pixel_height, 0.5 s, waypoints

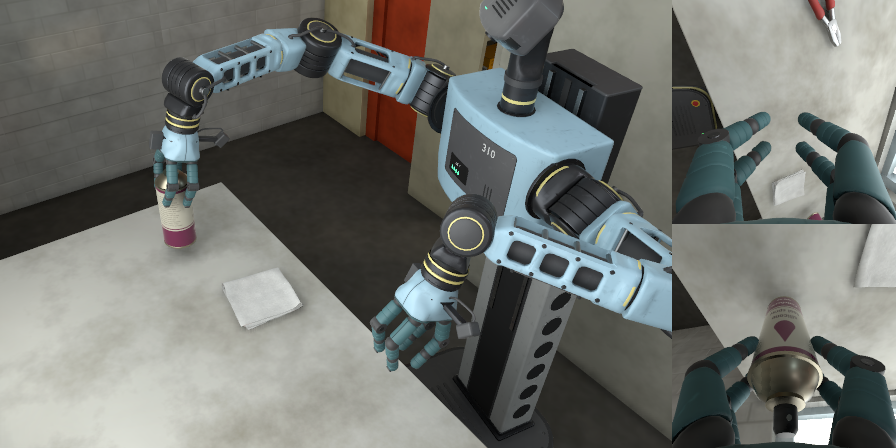R -292 691 961, -23 97 -12, 45 -1 -89, 51, tips 19 -33 130, 19 35 131, -19 31 131, -19 -30 131. L 110 691 580, -33 93 -17, -82 -38 -42, 28, tips 19 22 131, 19 -22 131, -19 -22 131, -19 21 131. Camera 847, 2 62 78, 100 -3 0

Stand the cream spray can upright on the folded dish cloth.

R223213166501500500485t500522494i500467490m500469489r500529489 L398352155t500500500i500500500m500500500r500500500
